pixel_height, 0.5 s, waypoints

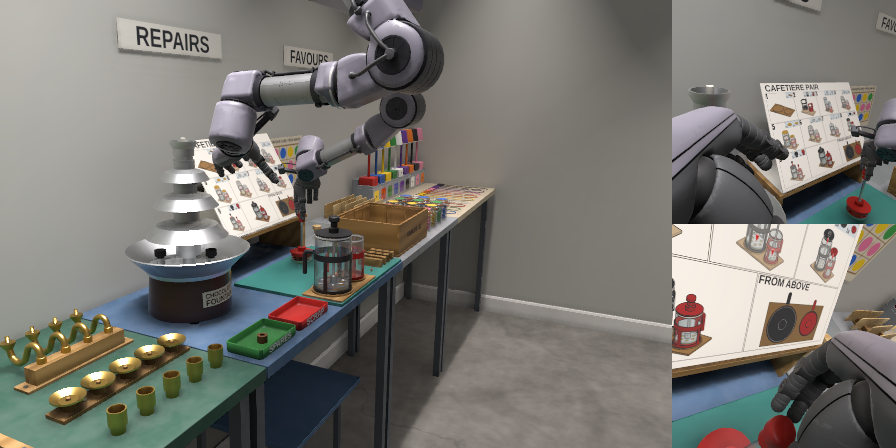R -101 346 1612, 1 100 -1, -18 1 98, 33, tips 15 23 124, 23 71 125, 5 71 125, -11 40 66, -27 38 59. L -165 151 1149, 38 68 63, 69 25 -68, 96, tips 15 10 124, 26 -103 125, 5 -104 125, -16 -104 121, -39 -101 104. Base. Camera 513, 0 23 97, 100 -1 0

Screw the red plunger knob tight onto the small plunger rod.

R300212167500397502501t500500500i500500500m500501500r500501500l500500500 L256168361500500500500t500500500i500498500m500500500r500500500l499500500 B500500500
